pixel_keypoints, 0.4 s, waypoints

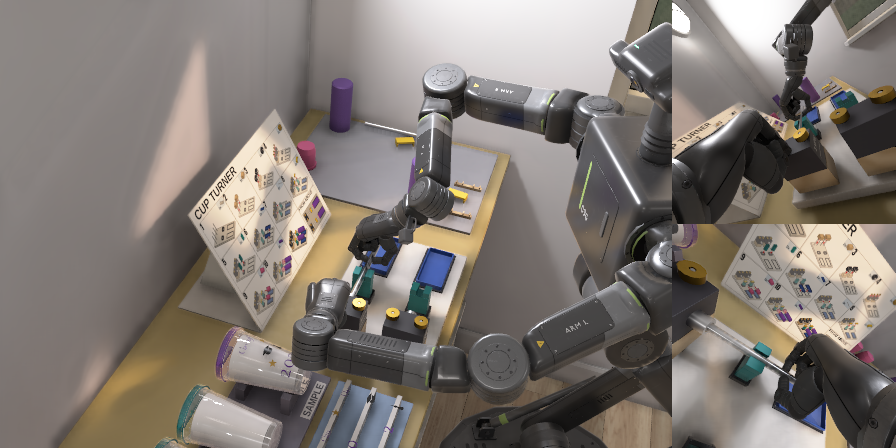R 72 83 1734, -6 77 63, -94 -26 23, 0, tips 17 36 105, 19 56 107, 6 45 63, -10 43 55, -22 42 50. L 8 164 1561, 8 32 95, -16 94 -30, 0, tips 21 -44 80, 17 -50 125, 6 -43 75, -10 -40 67, -22 -39 60. Base. Camera 2029, 6 -77 -63

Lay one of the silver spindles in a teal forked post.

R536496494535565495526561495t504519490i505480484m500500500r500499500l500500500 L499610507504640506504625507t500500500i500498500m500500501r500500501l500500501 B500500500
